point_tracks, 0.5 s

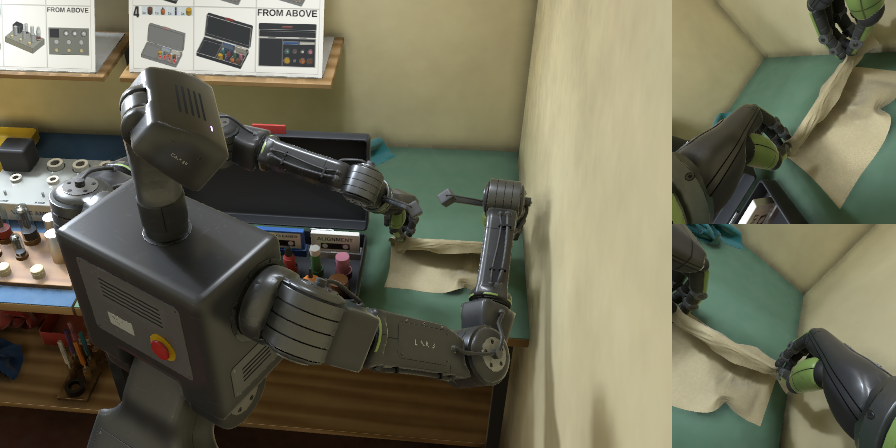R 310 34 1610, 5 75 66, 23 -65 72, 0, tips 15 45 122, 22 56 125, 5 55 124, -12 52 122, -28 54 109. L 135 26 1664, 6 76 65, -61 54 -58, 0, tips 16 -46 121, 22 -58 125, 4 -55 123, -13 -53 122, -28 -55 110. Base. Camera 1953, -4 -77 -63
0: (496.4, 193.0, 1.531)
1: (491.3, 243.5, 1.603)
2: (492.2, 236.8, 1.618)
3: (0.015, 0.045, 0.122)
4: (0.022, 0.056, 0.125)
5: (0.005, 0.055, 0.124)
6: (-0.012, 0.052, 0.122)
7: (-0.028, 0.054, 0.109)
10: (400.9, 189.4, 1.586)
11: (398.4, 238.5, 1.658)
12: (403.9, 233.1, 1.669)
13: (0.016, -0.046, 0.121)
14: (0.022, -0.058, 0.125)
15: (0.004, -0.055, 0.123)
16: (-0.013, -0.053, 0.122)
17: (-0.028, -0.055, 0.110)
base: (0.000, 0.000, 0.000)

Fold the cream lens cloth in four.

0: (496.2, 208.9, 1.522)
1: (491.0, 259.1, 1.593)
2: (491.9, 252.2, 1.608)
3: (0.017, 0.058, 0.116)
4: (0.021, 0.047, 0.121)
5: (0.005, 0.052, 0.123)
10: (400.1, 196.2, 1.577)
11: (397.8, 245.2, 1.649)
12: (403.6, 239.8, 1.661)
13: (0.017, -0.057, 0.116)
14: (0.021, -0.047, 0.121)
15: (0.004, -0.053, 0.123)
16: (-0.013, -0.052, 0.122)
